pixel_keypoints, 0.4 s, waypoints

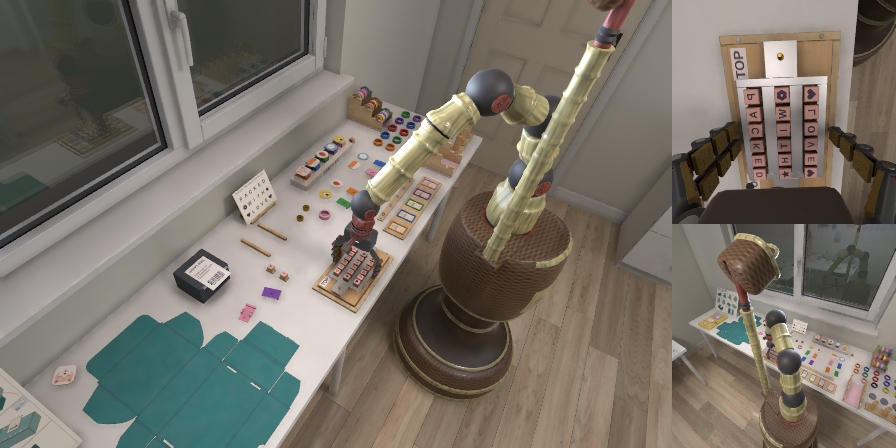R 63 139 1335, -6 69 72, 85 42 -32, 124. Base. Camera 1085, 7 -69 -72

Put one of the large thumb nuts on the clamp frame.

R523518485501541487539570486 B500500500
